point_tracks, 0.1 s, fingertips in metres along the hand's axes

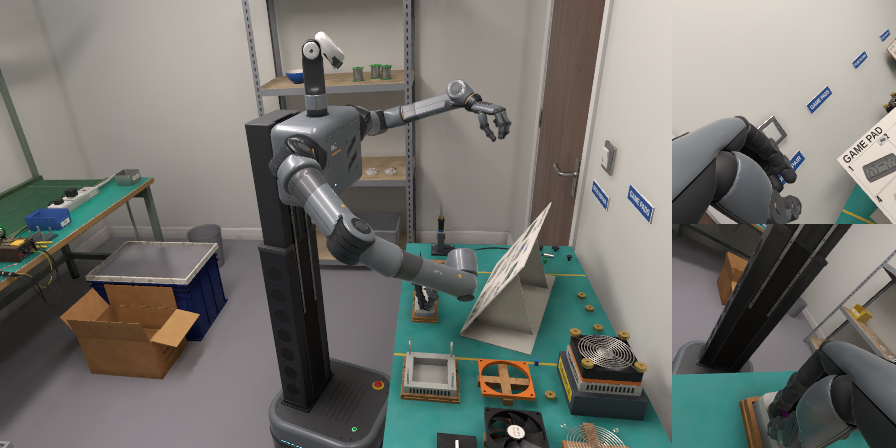R 262 237 1423, 3 87 49, -58 -39 72, 4, tips 17 35 123, 24 51 125, 6 59 124, -14 42 56. L 545 -298 1629, 31 95 6, -62 15 77, 12, tips 17 -32 123, 25 -61 125, 6 -61 124, -13 -40 67. Base. Camera 910, -8 -90 -44
0: (426.5, 269.8, 1.364)
1: (426.7, 305.3, 1.415)
2: (421.0, 301.2, 1.432)
3 thumb: (0.017, 0.035, 0.123)
4 index: (0.024, 0.051, 0.125)
5 middle: (0.006, 0.059, 0.124)
6 ring: (-0.014, 0.042, 0.056)
10: (486.1, 100.7, 1.622)
11: (492.1, 136.3, 1.642)
12: (500.5, 133.5, 1.616)
13 thumb: (0.017, -0.032, 0.123)
14 index: (0.025, -0.061, 0.125)
15 middle: (0.006, -0.061, 0.124)
16 ring: (-0.013, -0.040, 0.067)
base: (0.000, 0.000, 0.000)

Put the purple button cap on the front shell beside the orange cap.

0: (426.6, 266.6, 1.360)
1: (428.0, 303.2, 1.406)
2: (419.9, 297.5, 1.430)
3 thumb: (0.017, 0.031, 0.123)
4 index: (0.025, 0.061, 0.125)
5 middle: (0.006, 0.062, 0.124)
6 ring: (-0.013, 0.043, 0.056)
10: (486.1, 100.7, 1.622)
11: (492.1, 136.3, 1.642)
12: (500.6, 133.5, 1.616)
13 thumb: (0.016, -0.033, 0.123)
14 index: (0.024, -0.061, 0.125)
15 middle: (0.006, -0.062, 0.124)
